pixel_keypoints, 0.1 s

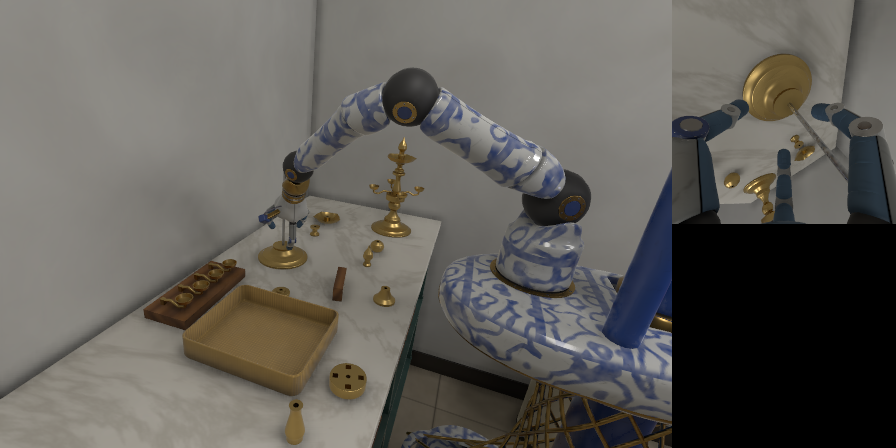R -140 19 1067, -21 61 77, -21 -79 57, 77, tips 0 -53 147, 38 22 147, -38 22 147. Base. Camera 555, 7 -92 -39

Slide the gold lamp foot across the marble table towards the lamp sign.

R452471503450526511448493500t500509500i489494500m511494500 B500500500
